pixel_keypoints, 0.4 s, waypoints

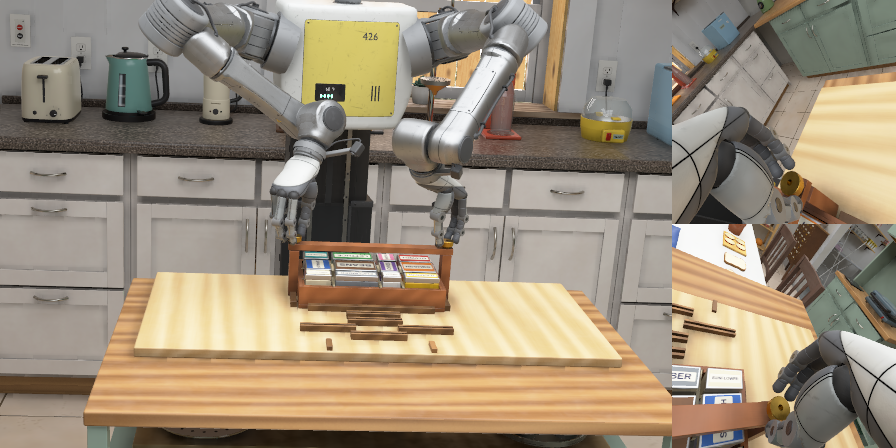R -78 19 2042, -6 96 27, -50 21 -84, 30, tips 15 28 134, 26 74 135, 7 73 135, -11 43 68. L 215 27 2067, -5 96 27, -59 19 -78, 29, tips 15 -28 134, 25 -73 135, 6 -73 135, -11 -45 67. Base. Camera 715, 5 -96 -27

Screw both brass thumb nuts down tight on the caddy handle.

R460423500456507502462519497t500500500i500500500m500499500r500500502 L613430500613525497605513503t500500500i500499500m500499501r500502504 B500500500
